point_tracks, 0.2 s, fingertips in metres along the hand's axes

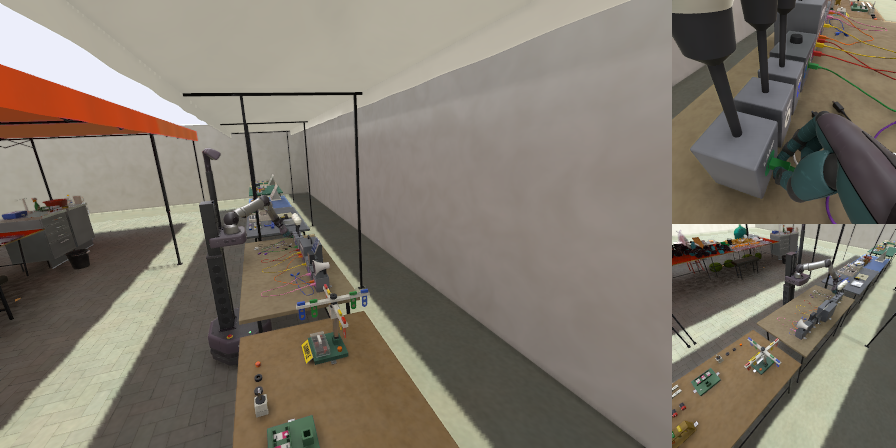R -435 122 2729, 58 73 36, 27 24 -93, 0, tips 14 40 123, 15 61 125, 7 45 62, -10 43 56, -22 42 50. Base. Camera 882, -5 -96 -27
0: (282.4, 226.6, 2.686)
1: (290.2, 235.2, 2.738)
2: (290.4, 235.8, 2.719)
3 thumb: (0.014, 0.040, 0.123)
4 index: (0.015, 0.061, 0.125)
5 middle: (0.007, 0.045, 0.062)
6 ring: (-0.010, 0.043, 0.056)
7 little: (-0.022, 0.042, 0.050)
base: (0.000, 0.000, 0.000)

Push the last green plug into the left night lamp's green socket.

0: (282.2, 226.7, 2.683)
1: (290.1, 235.3, 2.736)
2: (290.4, 235.9, 2.717)
3 thumb: (0.019, 0.065, 0.111)
4 index: (0.022, 0.031, 0.111)
5 middle: (0.007, 0.045, 0.063)
6 ring: (-0.010, 0.043, 0.055)
